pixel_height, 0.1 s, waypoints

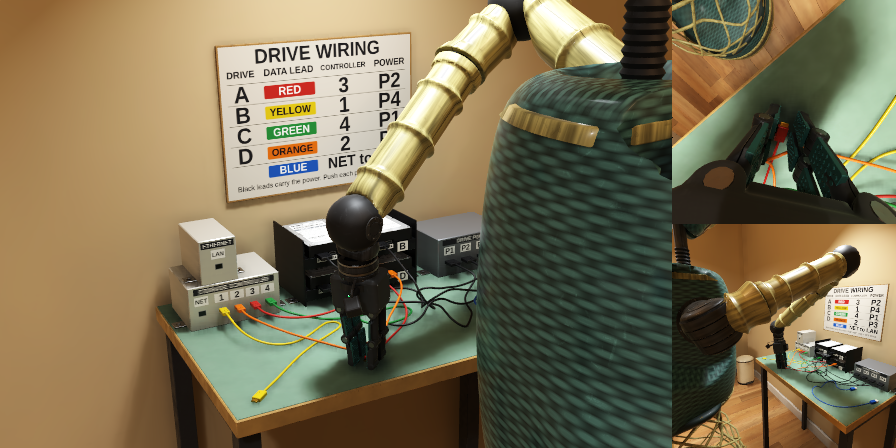R 31 597 1195, 6 99 12, -88 0 47, 21. Base. Camera 619, -1 30 95, 100 3 0

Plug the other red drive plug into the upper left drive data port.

R369346022500500500500 B500500500
